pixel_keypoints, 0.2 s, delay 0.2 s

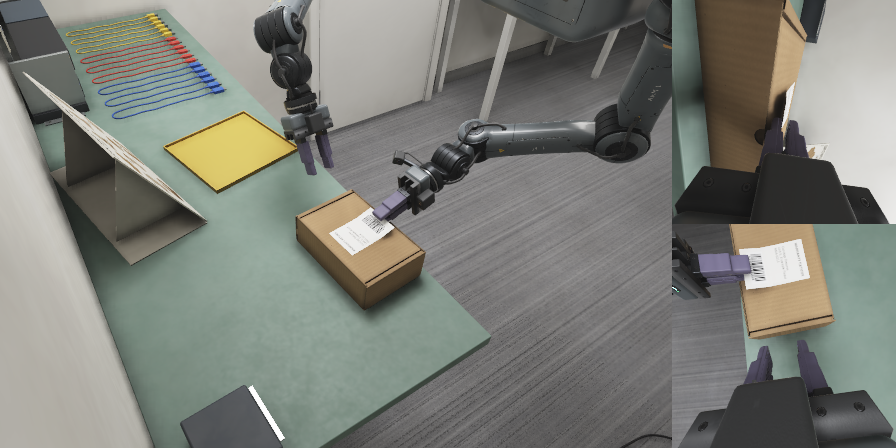R -36 -127 1063, 26 91 33, -81 39 -44, 34. L 95 -17 1033, -77 58 -26, -17 -59 -79, 8. Base. Camera 1622, 3 -71 -70

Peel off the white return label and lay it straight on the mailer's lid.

R473348482499422486478436485 L584440500543479498544494503 B500500500
